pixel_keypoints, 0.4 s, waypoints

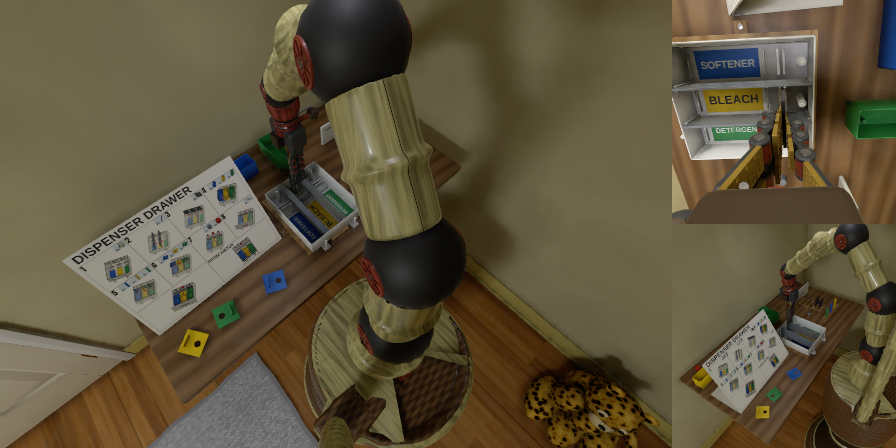R -121 -164 902, 1 49 87, -66 -65 37, 3. Base. Camera 857, 0 -49 -87

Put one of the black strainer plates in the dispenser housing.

R435397483443441487441437483 B500500500
